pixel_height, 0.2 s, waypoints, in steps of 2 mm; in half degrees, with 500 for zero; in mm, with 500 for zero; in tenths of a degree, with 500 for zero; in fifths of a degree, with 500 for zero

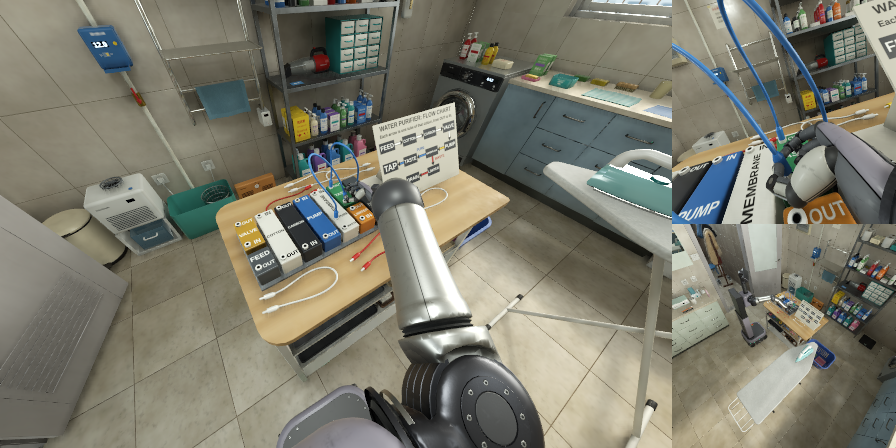R 25 513 596, -92 40 -3, -5 -4 100, 3, tips 14 27 90, 15 48 92, 6 38 52, -8 37 47. Base. Head -28 48. Camera 1375, 0 74 67, 100 0 0

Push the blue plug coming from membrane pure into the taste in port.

R342193433500500500497t502517491i504483488m500500500r500500500 B500500500 E500500
